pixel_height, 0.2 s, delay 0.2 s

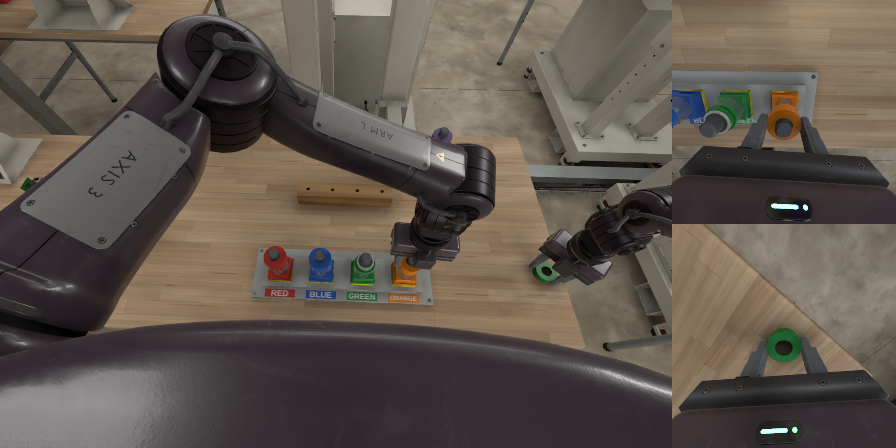R 495 679 233, 0 100 -1, 68 0 -74, 46. L 155 582 223, 0 100 0, 99 0 -12, 46. Base. Head 2 62. Camera 694, 0 88 47, 100 0 0

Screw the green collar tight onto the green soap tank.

R545271014500500500486 L410260112500596500487 B500500500
